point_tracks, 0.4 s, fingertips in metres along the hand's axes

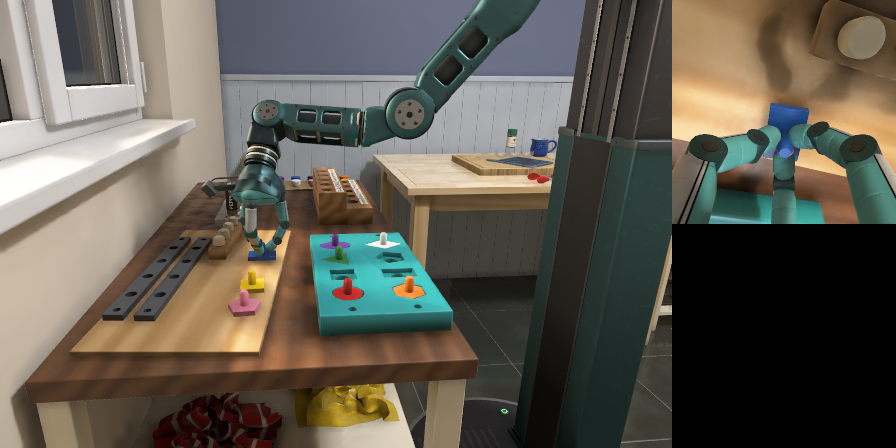R -145 42 896, 0 95 31, 24 -30 92, 9, tips 0 -12 152, 12 7 152, -11 6 152. Base. Camera 1154, 1 -95 -31
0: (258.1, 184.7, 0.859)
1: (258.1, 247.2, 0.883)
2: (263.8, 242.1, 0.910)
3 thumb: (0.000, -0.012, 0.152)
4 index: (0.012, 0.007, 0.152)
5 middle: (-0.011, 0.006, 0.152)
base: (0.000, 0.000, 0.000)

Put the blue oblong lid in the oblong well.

0: (264.5, 159.5, 0.838)
1: (265.2, 223.6, 0.866)
2: (269.1, 220.4, 0.884)
3 thumb: (0.000, -0.005, 0.149)
4 index: (0.003, 0.002, 0.147)
5 middle: (-0.001, 0.000, 0.147)
